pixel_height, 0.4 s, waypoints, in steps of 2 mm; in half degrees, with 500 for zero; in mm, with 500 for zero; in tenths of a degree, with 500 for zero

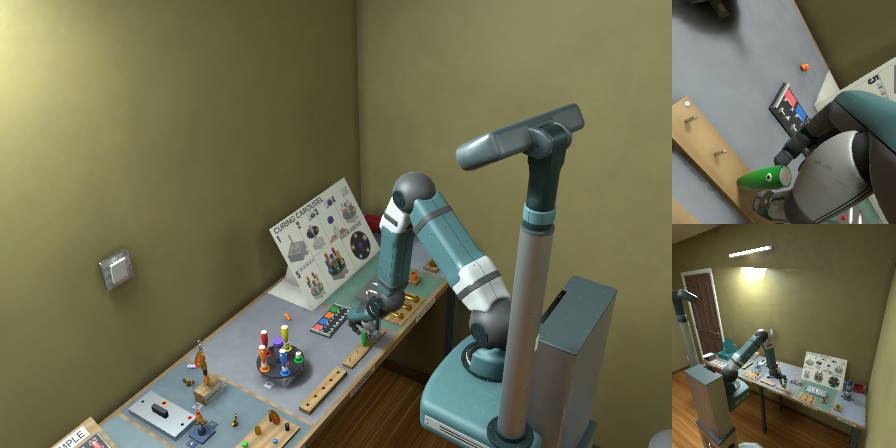R 29 1258 1489, 15 96 23, -83 0 56, 15, tips 15 25 124, 16 68 125, 6 44 74. Base. Camera 1317, -2 51 86, 100 4 0

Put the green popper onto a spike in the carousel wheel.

R363333030500500500491t500507500i500494500m500500499 B500500500
